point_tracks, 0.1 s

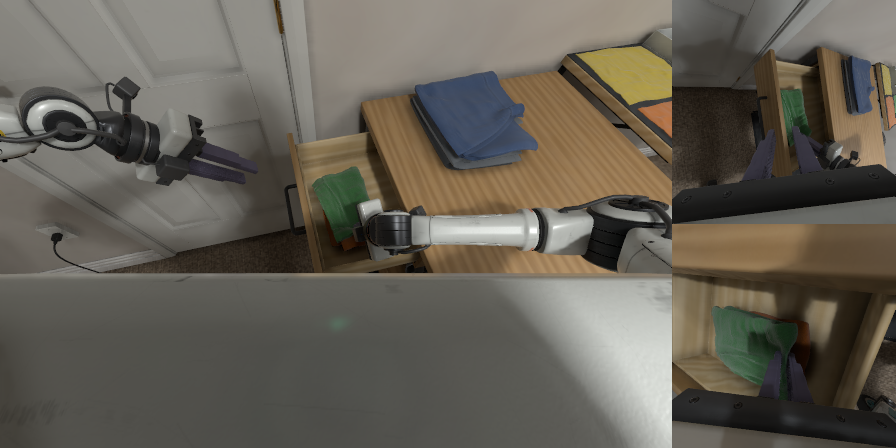R 66 15 692, -14 2 99, 27 96 2, 11. L -188 -106 515, 55 8 83, 77 -44 -47, 31. Base. Head 0 63. Camera 1324, 0 -45 -89
0: (370.7, 228.8, 0.573)
1: (357.2, 223.2, 0.692)
2: (360.1, 233.9, 0.692)
10: (182.3, 153.5, 0.415)
11: (251.4, 164.6, 0.503)
12: (236.8, 177.9, 0.526)
base: (0.000, 0.000, 0.000)
head: (-0.001, 1.099)

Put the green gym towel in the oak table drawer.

0: (370.8, 231.1, 0.576)
1: (357.5, 225.9, 0.695)
2: (360.0, 235.0, 0.695)
10: (182.2, 153.5, 0.415)
11: (251.4, 164.6, 0.502)
12: (236.7, 177.9, 0.526)
head: (-0.001, 1.098)
